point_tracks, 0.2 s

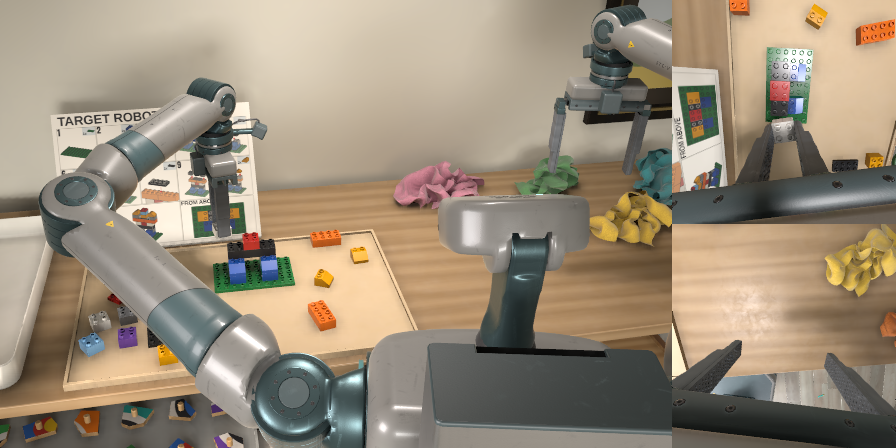R 477 -109 1342, -1 86 52, 100 3 -3, 128. L -224 3 1396, -1 86 51, 37 48 -79, 30. Base. Camera 859, 1 -86 -52
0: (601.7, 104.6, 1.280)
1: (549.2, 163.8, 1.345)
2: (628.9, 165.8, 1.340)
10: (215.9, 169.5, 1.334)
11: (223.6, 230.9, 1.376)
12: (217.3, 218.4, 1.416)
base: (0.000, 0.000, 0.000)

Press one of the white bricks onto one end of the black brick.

0: (602.0, 104.8, 1.280)
1: (549.4, 163.9, 1.345)
2: (629.1, 166.0, 1.340)
10: (226.3, 174.6, 1.354)
11: (231.1, 231.2, 1.408)
12: (230.4, 226.0, 1.425)
